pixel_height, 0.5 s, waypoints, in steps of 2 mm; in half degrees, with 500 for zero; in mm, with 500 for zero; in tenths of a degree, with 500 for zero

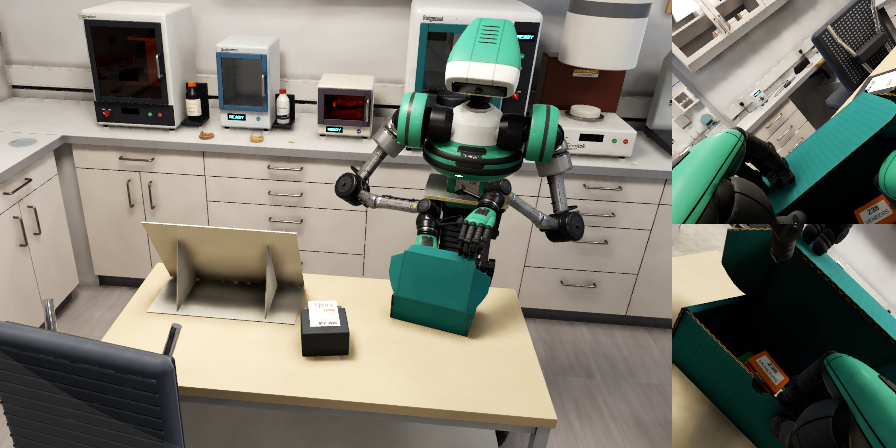R 297 917 1470, -3 97 -22, -14 -22 -96, 0, tips 16 42 123, 21 55 126, 4 52 125, -14 48 122, -28 49 110. L 380 783 1418, -22 90 -38, 46 44 77, 29, tips 15 -25 124, 21 -66 125, 4 -72 126, -12 -69 122, -28 -71 109. Base. Camera 1818, 1 45 89, 100 -3 0

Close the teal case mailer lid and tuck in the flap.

R427285444502500500501t503531483i498478490m500491495r502495497l500501500 L463260504502500499498t500500500i500497501m500507499r500500500l500500500 B500500500
